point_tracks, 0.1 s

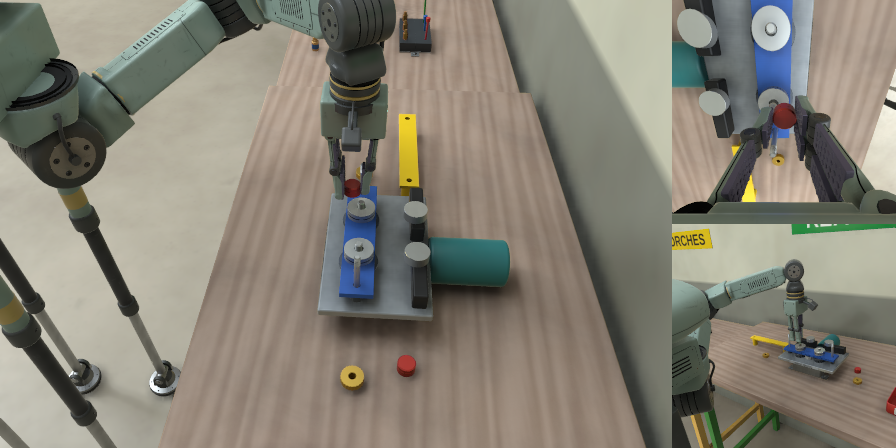R 24 -62 793, 0 71 71, -100 -5 6, 23. Base. Camera 670, -1 -71 -71
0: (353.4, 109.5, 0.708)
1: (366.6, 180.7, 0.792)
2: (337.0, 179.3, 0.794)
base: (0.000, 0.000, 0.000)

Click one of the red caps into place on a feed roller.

0: (362.2, 115.9, 0.713)
1: (371.7, 185.7, 0.797)
2: (348.8, 184.7, 0.799)
